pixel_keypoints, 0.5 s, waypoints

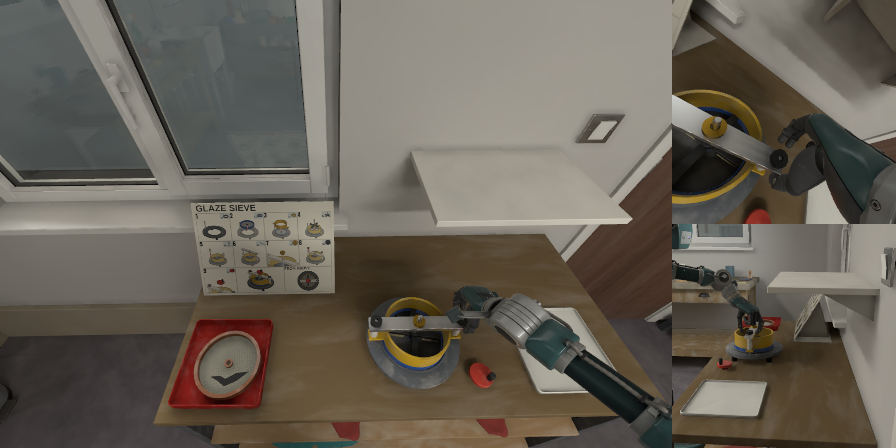R 317 232 717, 1 70 71, 7 -71 70, 47, tips 14 15 125, 24 77 125, 7 77 125, -10 40 66, -21 39 60. Base. Camera 820, 0 -71 -71

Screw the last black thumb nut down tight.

R642601496630661492623619500t502501500i500500500r500500500l501500500 B500500500
